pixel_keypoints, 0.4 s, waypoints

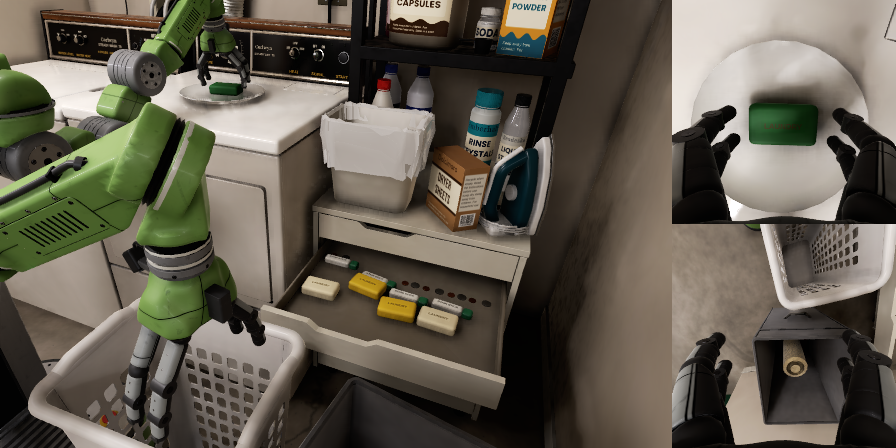R -150 165 477, -3 86 51, 52 -42 74, 126, tips 18 -74 147, 18 74 147, -18 74 147, -18 -74 147. L -330 -431 1263, 1 71 71, 99 10 -12, 108, tips 19 62 147, 18 -62 147, -18 -62 147, -18 62 146. Camera 1249, 3 -86 -51

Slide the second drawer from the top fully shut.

R351593499 L398197430431264436387257448t500500500i500500500m500500500r500500500
